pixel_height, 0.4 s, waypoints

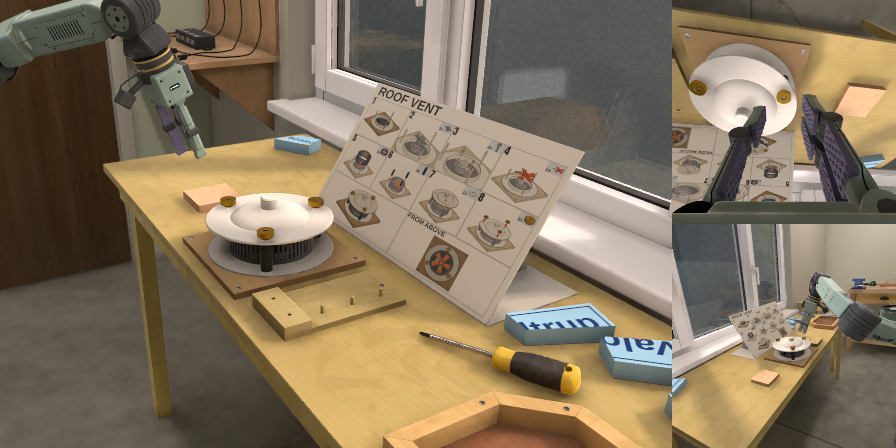R -250 359 1158, 27 94 21, -61 0 79, 39. Base. Camera 568, 0 40 92, 100 -1 0

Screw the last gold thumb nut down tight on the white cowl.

done
